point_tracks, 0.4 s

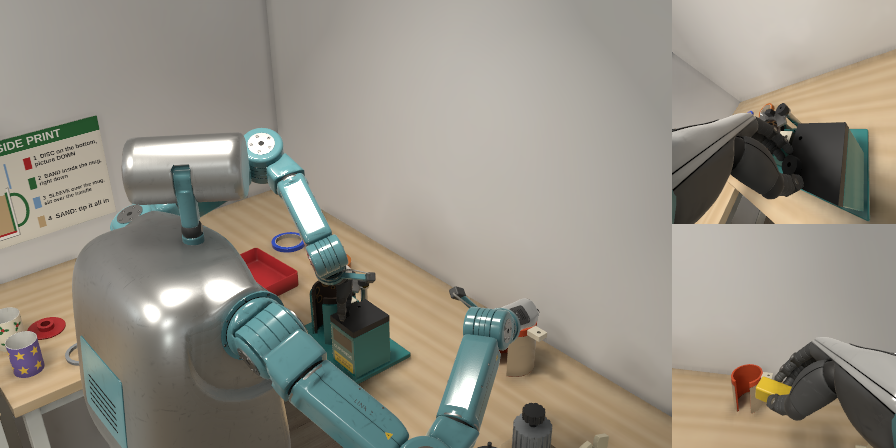R 324 194 1571, -8 37 93, 90 -37 23, 19, tips 15 29 124, 21 63 125, 4 63 125. L 16 184 1796, 5 88 47, -8 47 -88, 33, tips 15 -23 125, 24 -71 126, 6 -70 126. Base. Camera 1172, -5 -88 -47
0: (522.8, 307.1, 1.460)
1: (495.8, 328.4, 1.567)
2: (513.1, 320.3, 1.576)
3: (0.015, 0.029, 0.124)
4: (0.021, 0.063, 0.125)
5: (0.004, 0.063, 0.125)
10: (339.6, 260.1, 1.740)
11: (341.3, 314.1, 1.773)
12: (343.1, 300.6, 1.820)
13: (0.015, -0.023, 0.125)
14: (0.024, -0.071, 0.126)
15: (0.006, -0.070, 0.126)
base: (0.000, 0.000, 0.000)

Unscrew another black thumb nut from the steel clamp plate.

0: (522.7, 306.9, 1.460)
1: (499.1, 326.6, 1.569)
2: (509.7, 321.7, 1.574)
3: (0.016, 0.045, 0.119)
4: (0.020, 0.053, 0.122)
5: (0.005, 0.056, 0.123)
10: (341.9, 244.2, 1.740)
11: (339.1, 298.9, 1.773)
12: (349.8, 284.9, 1.820)
13: (0.015, -0.019, 0.125)
14: (0.024, -0.074, 0.126)
15: (0.006, -0.074, 0.126)
